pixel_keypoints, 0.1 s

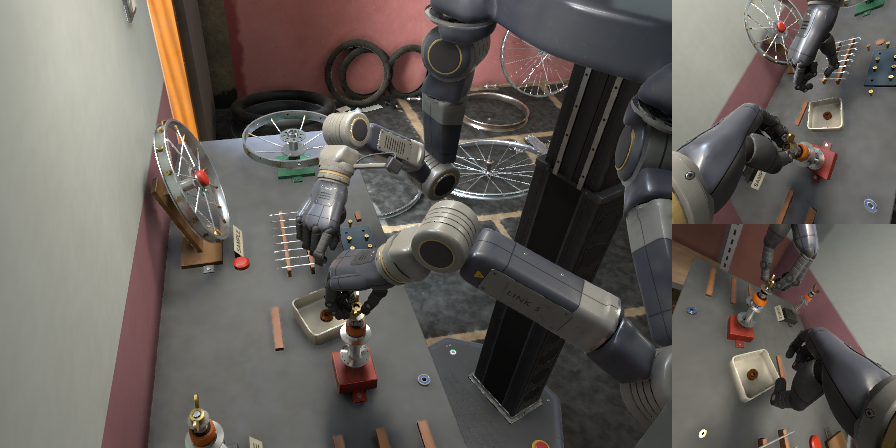R -16 62 955, -5 86 51, -34 46 -82, 21, tips 16 22 106, 17 72 107, 6 44 74, -10 40 66, -22 39 60. L 33 123 802, -3 75 66, 87 35 -36, 10, tips 15 -33 124, 21 -59 125, 4 -57 125, -12 -52 122, -27 -55 109. Base. Camera 1617, 0 -77 -64

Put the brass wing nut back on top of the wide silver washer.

R493463500495539502486558498t500500500m500500499r500500499l500500500 L525536503526622505515615501t500491498i500505498m500504498r500499499 B500500500
